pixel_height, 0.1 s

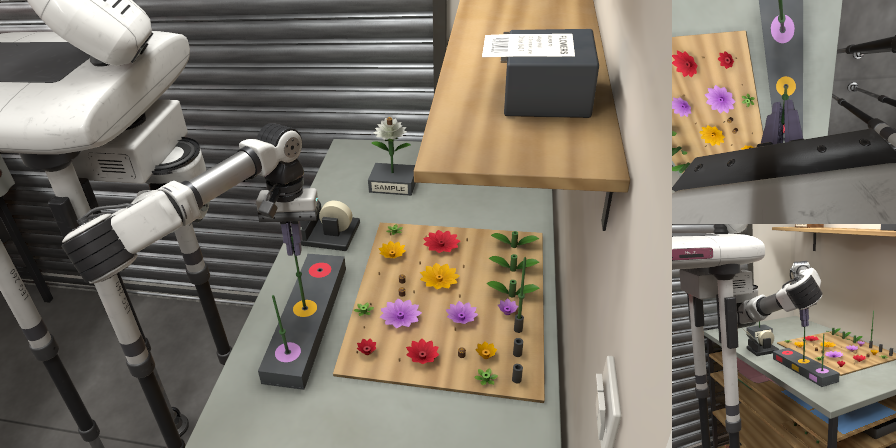R -165 787 989, -1 99 -13, -100 0 8, 4. Base. Camera 997, -6 60 80, 99 10 0

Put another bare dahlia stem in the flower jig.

R293250204500500500501 B500500500
